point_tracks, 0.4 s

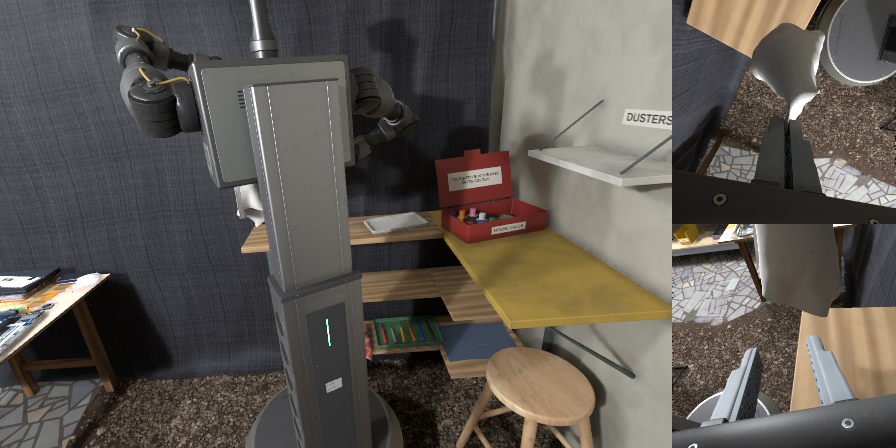R -173 -98 1333, -79 61 -1, -26 -32 91, 39. L -377 -247 1257, 8 93 35, 26 32 -91, 3. Base. Camera 548, -8 -93 -36
0: (314.8, 178.4, 1.334)
1: (291.3, 199.5, 1.306)
2: (289.1, 195.5, 1.360)
10: (225.0, 120.7, 1.215)
11: (231.2, 155.4, 1.247)
12: (231.3, 154.5, 1.267)
base: (0.000, 0.000, 0.000)

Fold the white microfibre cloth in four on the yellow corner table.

hold
